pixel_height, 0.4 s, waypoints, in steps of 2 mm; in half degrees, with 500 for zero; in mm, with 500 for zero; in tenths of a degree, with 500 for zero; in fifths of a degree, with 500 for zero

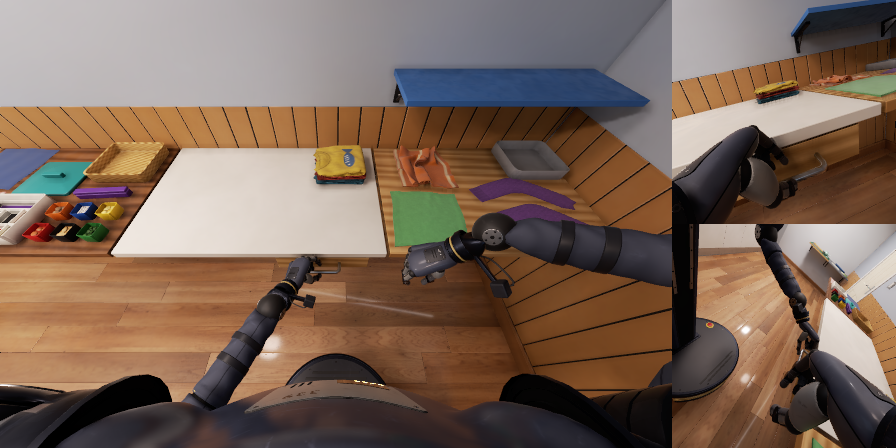R 206 550 225, 5 100 0, -100 5 -2, 14, tips 15 26 124, 15 68 126, 6 43 74, -10 40 66, -22 39 59. L -59 703 330, 49 81 34, 1 38 -92, 11, tips 15 -28 125, 15 -65 125, 6 -43 74, -10 -40 66, -21 -39 60. Base. Head 0 53. Camera 1461, 0 80 60, 100 0 0

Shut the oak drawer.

R415280456500500500524t500481500i500520500m500500500r500500501l501500500 L312270392500500500526t500521500i500479500m500500500r500500500l500500500 B500500500
